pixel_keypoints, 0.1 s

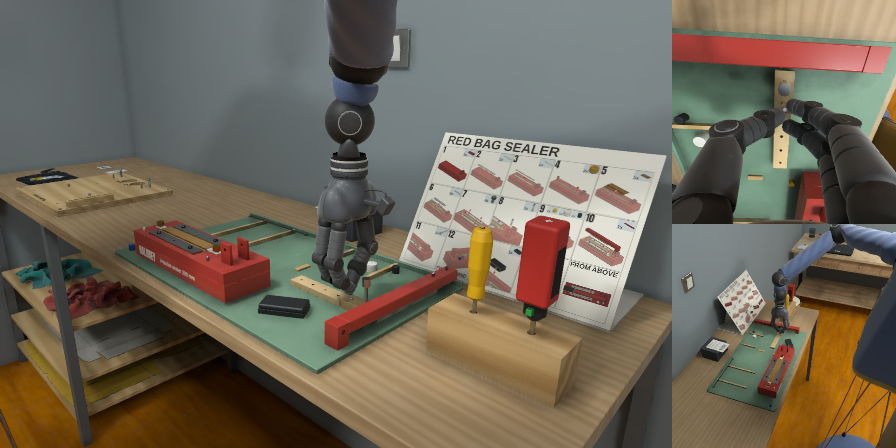R 20 92 851, 0 95 30, -71 21 -68, 0, tips 0 -10 176, 15 12 178, -15 9 177. Camera 406, 0 -95 -30

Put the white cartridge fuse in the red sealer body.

R512466496515566496507571496t500501500i500499499m500500500
